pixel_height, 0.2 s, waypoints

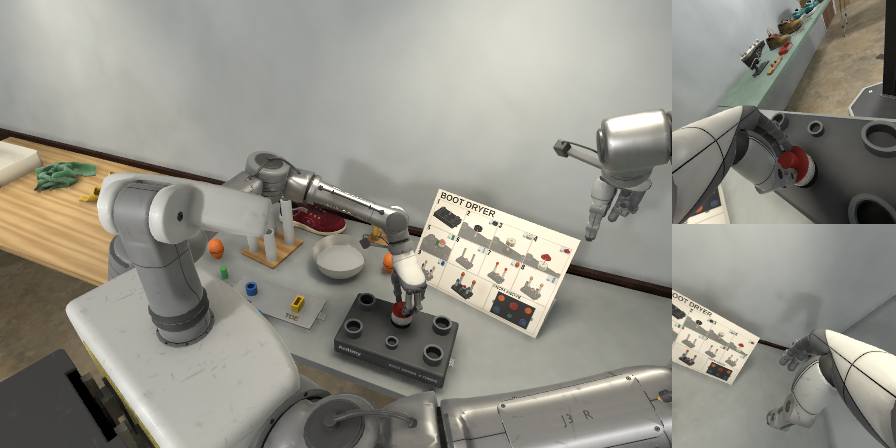R 477 475 628, 0 100 0, 74 0 67, 69, tips 12 8 134, 26 93 135, 7 94 135, -11 43 71. L 170 864 786, -2 100 0, -44 -1 90, 25, tips 15 -30 134, 26 -71 135, 6 -71 135, -11 -43 71. Base. Camera 993, -1 60 80, 100 1 0

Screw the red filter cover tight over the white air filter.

R598221519500500500501t500500500i500500500m500500500r500500500 L402303130499469498481t502490500i500510500m500505500r500499500 B500500500
